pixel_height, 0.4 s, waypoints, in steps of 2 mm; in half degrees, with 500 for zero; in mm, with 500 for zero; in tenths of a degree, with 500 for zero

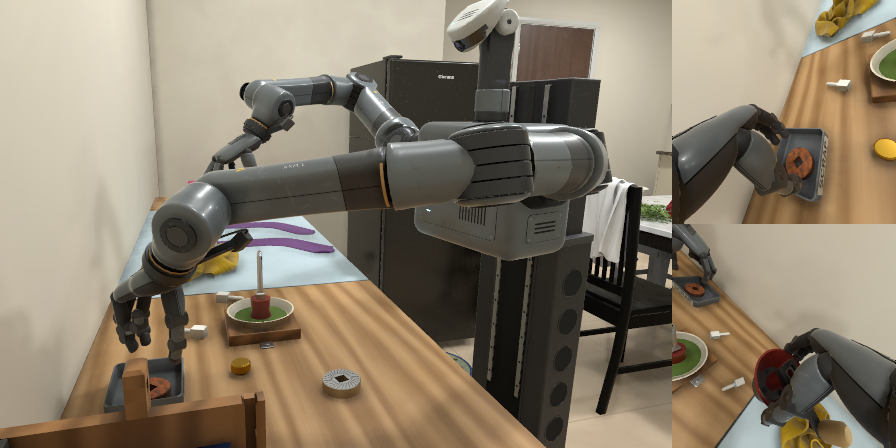R -219 175 1051, 1 100 0, -89 1 -45, 80, tips 17 -3 124, 28 95 125, 6 92 125, -14 43 56. L -248 319 629, 0 100 0, 84 0 -54, 60, tips 16 -8 123, 27 -84 125, 6 -84 125, -13 -41 60. Base. Camera 1204, 0 22 98, 100 -1 0

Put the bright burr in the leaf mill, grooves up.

R234193516500500500485t503533500i499479501m499486499r500500500 L255331449500448500515t500507500i501493500m500492500r500501506 B500500500
